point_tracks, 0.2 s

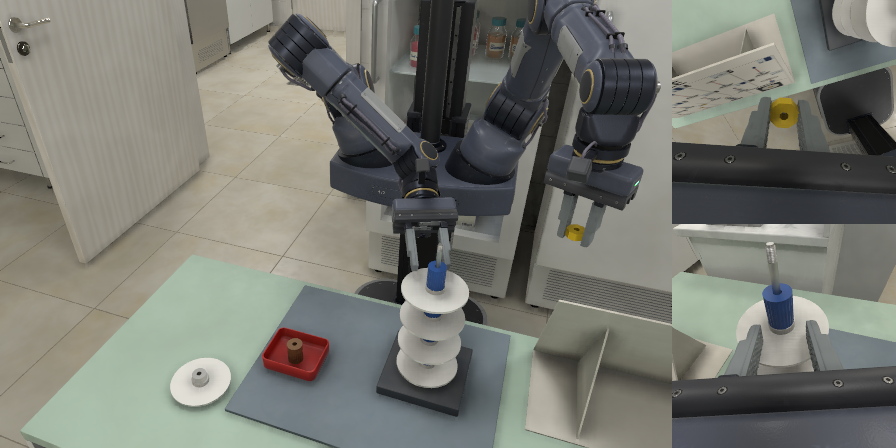R 161 65 922, 2 83 -55, -100 2 -1, 43. L 356 13 800, 2 83 56, -72 -38 58, 25. Base. Camera 824, -2 -83 -56
0: (421.3, 203.9, 0.988)
1: (447.6, 260.6, 0.922)
2: (410.8, 261.6, 0.922)
10: (595.4, 159.6, 0.733)
11: (560.3, 226.0, 0.813)
12: (589.9, 237.7, 0.787)
base: (0.000, 0.000, 0.000)

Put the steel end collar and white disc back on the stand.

0: (403.9, 198.9, 1.010)
1: (426.0, 254.4, 0.943)
2: (389.8, 254.4, 0.944)
10: (595.1, 159.5, 0.733)
11: (568.1, 229.2, 0.806)
12: (581.3, 234.4, 0.795)
